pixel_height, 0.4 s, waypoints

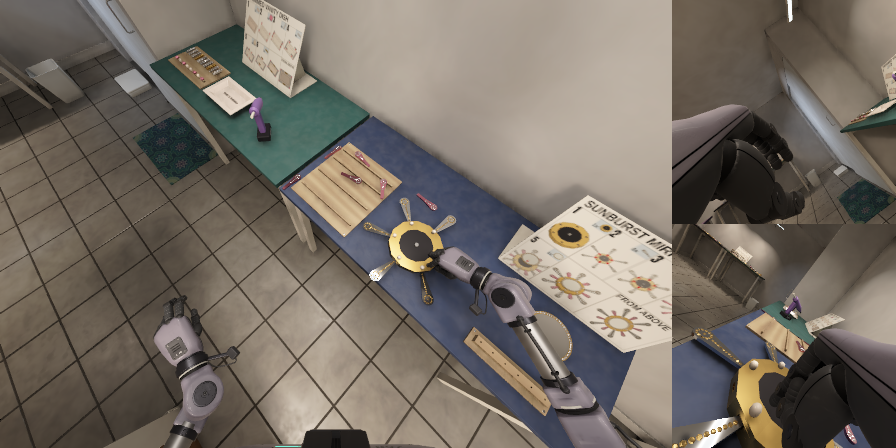R 309 726 181, -27 92 27, -65 -38 65, 0, tips 21 44 80, 20 45 124, 5 44 74, -11 40 66, -27 37 59. L -400 642 41, -44 64 63, 37 77 -53, 34, tips 15 -22 125, 23 -72 125, 5 -72 125, -11 -40 66, -27 -38 59. Base. Head 0 66. Camera 786, 0 91 41, 100 0 0

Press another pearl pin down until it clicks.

R443252059500500500500t500500500i500501500m500499500r500500500l500500501 L187306144500500500501t500501500i500500500r500500500l500500499 B500500500
